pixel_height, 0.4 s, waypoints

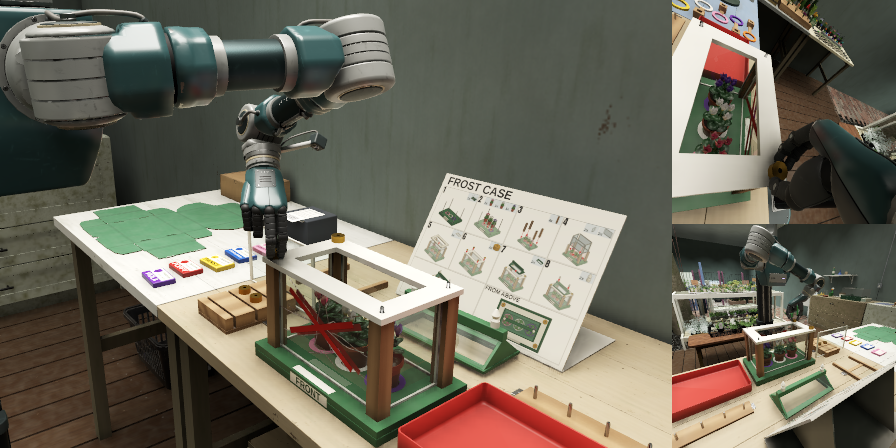R -101 352 963, 0 100 1, 15 1 -99, 17, tips 16 31 124, 24 64 125, 5 62 125, -10 42 57, -22 42 52. Base. Camera 565, 0 30 95, 100 -1 0

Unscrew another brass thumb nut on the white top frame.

R274246214500394499485t500521493i498489497m500492496r500501499l500500500 B500500500
